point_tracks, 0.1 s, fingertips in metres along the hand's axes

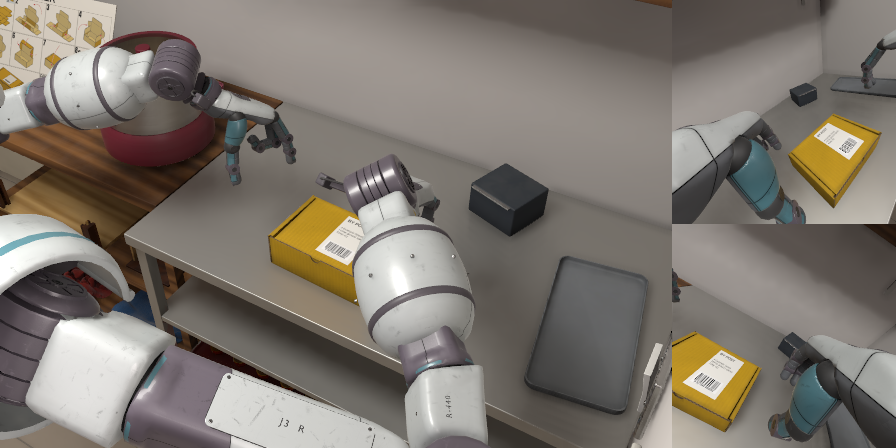R 114 24 1319, 1 68 73, 58 -60 55, 60, tips 21 18 153, 30 98 154, 6 98 155. L -142 -114 1490, 16 87 46, -84 36 -40, 68, tips 21 2 153, 21 -119 154, 9 -55 93. Base. Camera 1085, -2 -75 -66
0: (405.3, 187.0, 1.231)
1: (388.4, 251.2, 1.297)
2: (413.1, 222.6, 1.341)
3 thumb: (0.021, 0.018, 0.153)
4 index: (0.030, 0.098, 0.154)
5 middle: (0.006, 0.098, 0.155)
10: (249.3, 106.3, 1.435)
11: (241.9, 172.1, 1.473)
12: (281.8, 157.2, 1.508)
13 thumb: (0.021, 0.002, 0.153)
14 index: (0.021, -0.119, 0.154)
15 middle: (0.009, -0.055, 0.093)
base: (0.000, 0.000, 0.000)

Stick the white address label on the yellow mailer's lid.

0: (418.3, 191.2, 1.220)
1: (399.7, 254.7, 1.288)
2: (424.3, 225.7, 1.332)
3 thumb: (0.021, 0.017, 0.153)
5 middle: (0.006, 0.098, 0.154)
10: (227.2, 104.5, 1.424)
11: (224.5, 170.0, 1.470)
12: (260.4, 149.8, 1.512)
13 thumb: (0.021, 0.002, 0.154)
14 index: (0.021, -0.118, 0.154)
15 middle: (0.009, -0.055, 0.092)
